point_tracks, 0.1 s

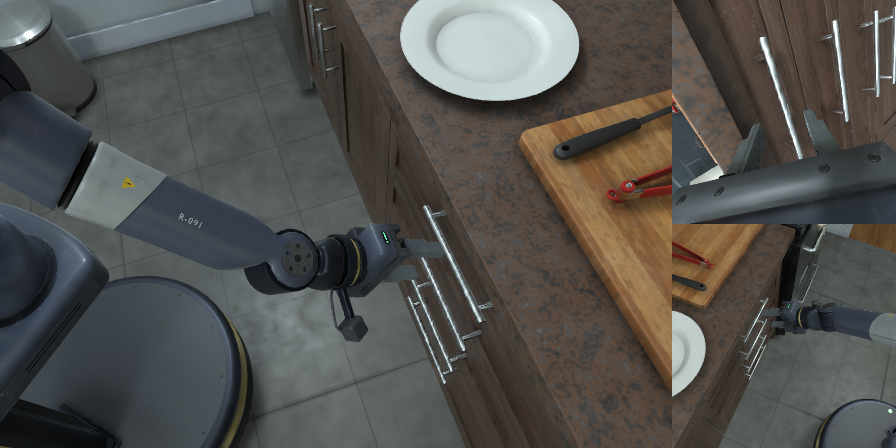R 120 53 705, 82 4 57, -49 57 66, 50. Camera 718, -6 -49 -87
0: (351.9, 261.1, 0.637)
1: (435.5, 247.0, 0.682)
2: (405.7, 273.1, 0.728)

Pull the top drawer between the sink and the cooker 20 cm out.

0: (374.3, 260.1, 0.661)
1: (451.4, 248.5, 0.709)
2: (425.8, 270.2, 0.749)
